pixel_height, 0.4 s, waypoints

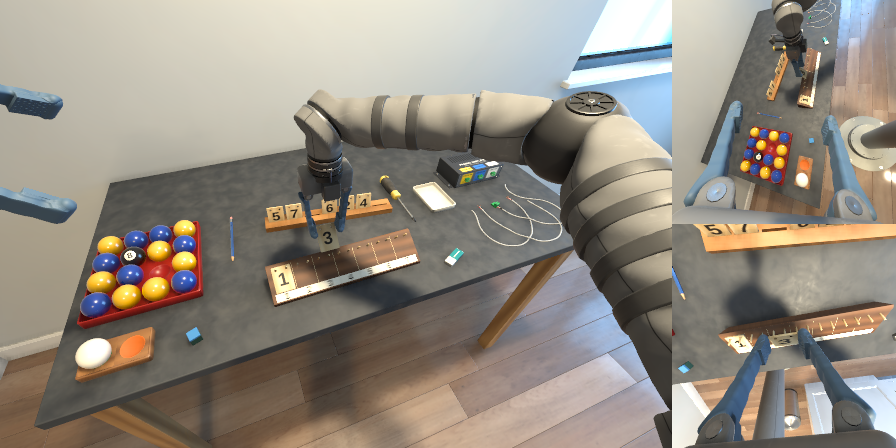R -22 470 474, -1 100 3, 95 0 33, 44. L -305 169 279, 48 67 56, 38 41 -83, 124. Camera 610, 0 70 72, 100 0 0

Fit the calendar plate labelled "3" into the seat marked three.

R324253090493499498496 L051153442500500500500
